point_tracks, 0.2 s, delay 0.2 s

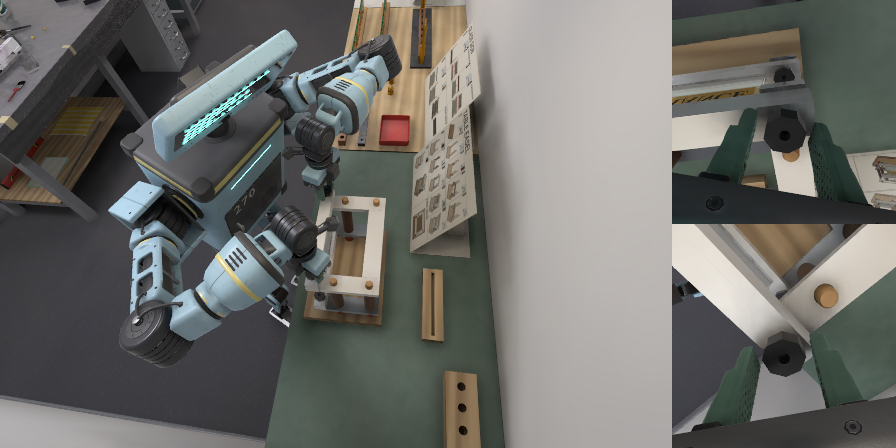R -60 118 863, 9 52 85, 80 47 -38, 41. L -28 -95 988, 9 52 85, 47 -77 42, 42. Base. Camera 1084, -9 -52 -85
0: (301.4, 248.9, 0.761)
1: (300.5, 264.9, 0.874)
2: (320.0, 278.2, 0.851)
10: (319.2, 159.8, 0.886)
11: (330.2, 180.6, 1.001)
12: (319.3, 197.0, 0.975)
base: (0.000, 0.000, 0.000)

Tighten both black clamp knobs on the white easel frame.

0: (300.9, 248.1, 0.757)
1: (299.9, 264.3, 0.871)
2: (319.6, 277.5, 0.848)
10: (319.0, 158.8, 0.884)
11: (330.1, 179.8, 0.999)
12: (319.2, 196.1, 0.973)
